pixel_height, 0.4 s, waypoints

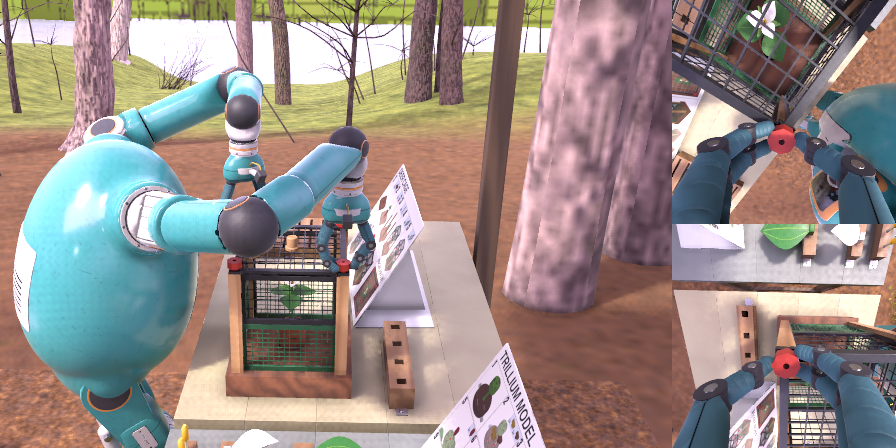R 30 675 1347, 0 100 -1, -100 0 -7, 20, tips 0 -19 145, 12 19 146, -12 18 146. L -184 674 1556, -1 100 -1, -85 -1 -52, 20, tips 0 19 145, 12 -18 146, -12 -19 146. Base. Camera 974, 1 40 92, 100 -2 0

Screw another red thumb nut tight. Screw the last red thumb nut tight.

R343262300500604499485t500513495i500489496m500490496 L244216301499604500485t500487495i500510496m500511496
